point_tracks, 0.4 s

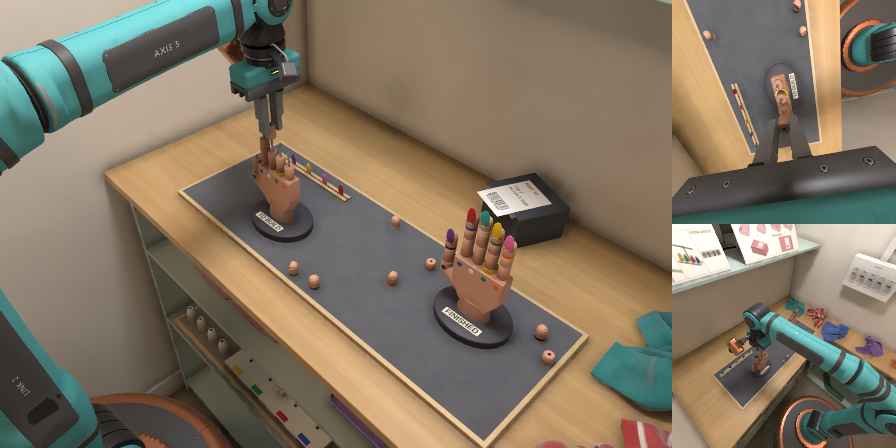R -113 -171 1000, 0 76 66, -72 46 -52, 16. Camera 1604, 0 -75 -66
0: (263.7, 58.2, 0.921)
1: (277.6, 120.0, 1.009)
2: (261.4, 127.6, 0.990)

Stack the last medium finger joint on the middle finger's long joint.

0: (264.4, 67.1, 0.931)
1: (274.6, 129.1, 1.015)
2: (265.6, 133.4, 1.004)
